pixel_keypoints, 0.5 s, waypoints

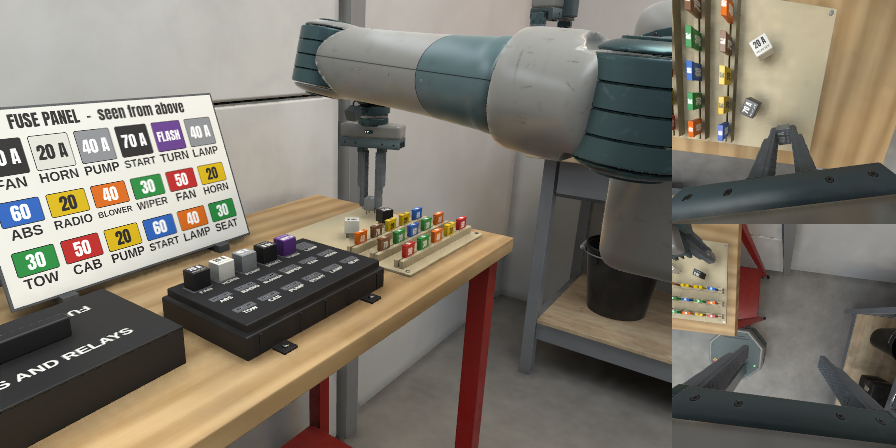R 451 -313 1165, 0 95 30, 65 -23 72, 128. L 76 -50 1170, -1 95 30, -92 -12 37, 21. Base. Camera 1212, 1 -95 -31

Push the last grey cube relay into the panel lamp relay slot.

R714193499694284500719280500 L510358372505451374515453379 B500500500
